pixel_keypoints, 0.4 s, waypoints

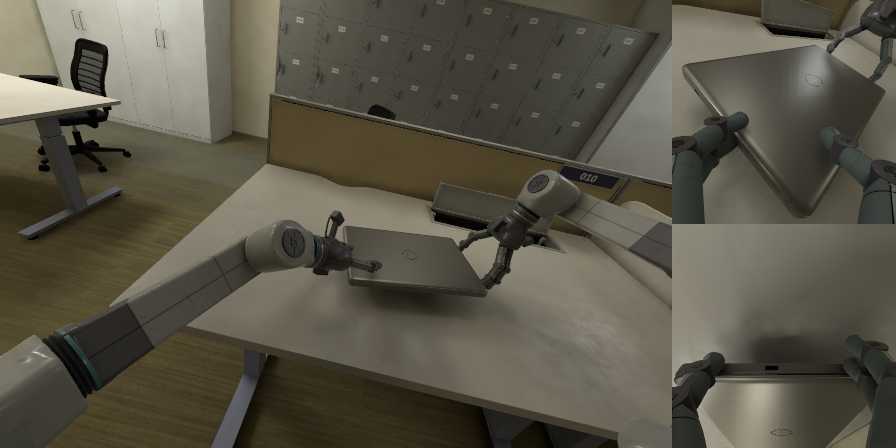R 354 103 705, -50 75 44, 12 56 -82, 113, tips 0 -65 146, 12 64 147, -12 65 146. L 55 77 611, 62 18 77, 72 26 -64, 71, tips 0 42 146, 12 -40 147, -12 -52 146. Camera 453, 18 -83 -53

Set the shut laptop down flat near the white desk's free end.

R663503499615531491641580502t500502500i500500500m500501500 L494540499543557498517540487t500500500i500500500m500550490
